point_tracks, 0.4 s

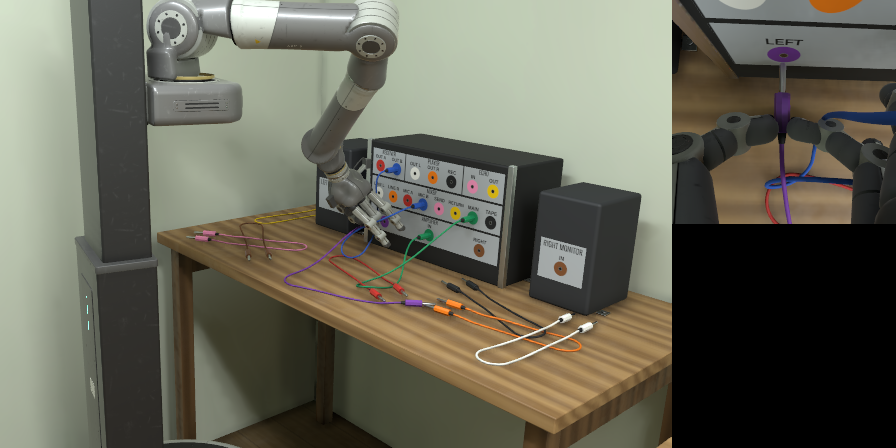R 81 1 1960, 41 70 58, 65 22 -73, 6, tips 0 -17 159, 30 95 176, 0 13 161, -30 94 176. Camera 599, 3 -96 -27
0: (347.5, 190.4, 1.890)
1: (362.4, 222.2, 1.969)
2: (369.2, 224.4, 1.950)
3: (0.000, -0.017, 0.159)
4: (0.030, 0.095, 0.176)
5: (0.000, 0.013, 0.161)
6: (-0.030, 0.094, 0.176)

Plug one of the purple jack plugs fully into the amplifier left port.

0: (347.5, 191.2, 1.890)
1: (363.3, 223.2, 1.967)
2: (368.4, 224.9, 1.953)
3: (0.000, -0.005, 0.152)
4: (0.030, 0.090, 0.178)
5: (0.000, -0.006, 0.150)
6: (-0.030, 0.090, 0.178)
